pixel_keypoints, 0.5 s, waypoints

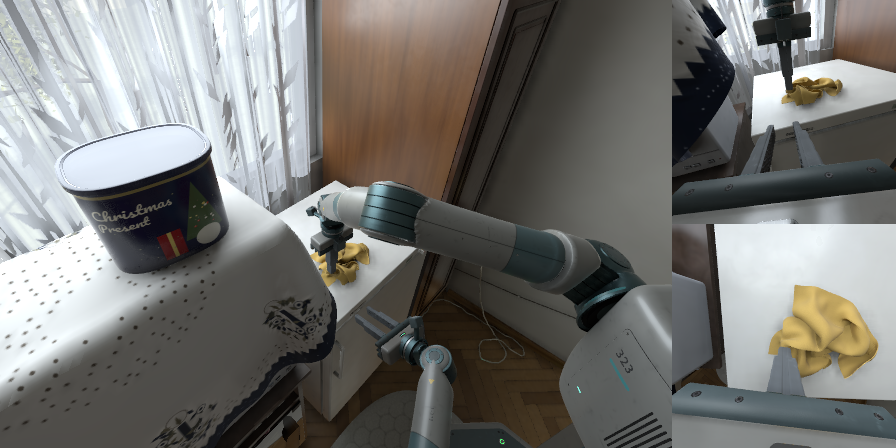R -15 144 1079, -3 74 67, 76 -42 49, 0. L 83 264 957, -58 -22 79, 79 -39 47, 33. Camera 1731, 2 -74 -67

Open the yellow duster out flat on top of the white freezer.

R493536498490576498495571498 L557665500
